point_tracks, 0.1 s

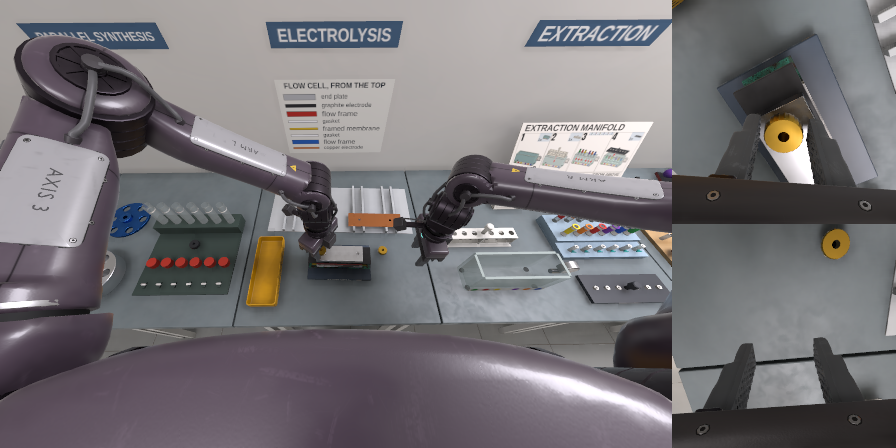R 230 83 629, 0 54 84, 0 -84 54, 46. L -45 76 663, 0 54 84, 56 -70 45, 37. Base. Head 0 57. Camera 1545, 0 -54 -84
0: (433.0, 231.1, 0.527)
1: (419.4, 263.7, 0.611)
2: (414.8, 242.2, 0.646)
10: (317.3, 227.5, 0.562)
11: (325.5, 241.7, 0.676)
12: (314.2, 256.0, 0.651)
base: (0.000, 0.000, 0.000)
head: (0.001, 0.999)

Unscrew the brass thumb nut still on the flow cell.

0: (433.1, 231.1, 0.528)
1: (419.5, 263.7, 0.611)
2: (414.8, 242.3, 0.647)
10: (317.4, 227.6, 0.563)
11: (322.0, 246.3, 0.668)
12: (318.0, 251.3, 0.659)
head: (0.002, 0.997)
